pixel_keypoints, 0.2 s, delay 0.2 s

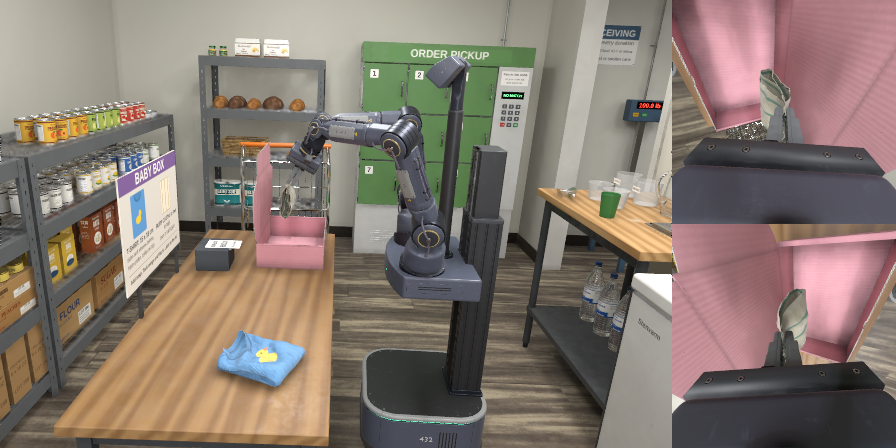R -156 -177 1868, -49 87 2, 87 48 15, 4. L -156 -151 1783, -49 73 48, -87 -48 -15, 4. Base. Camera 666, 4 -95 -30

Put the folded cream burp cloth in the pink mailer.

R469399517452440517455443516 L467410518450448518453450517 B500500500
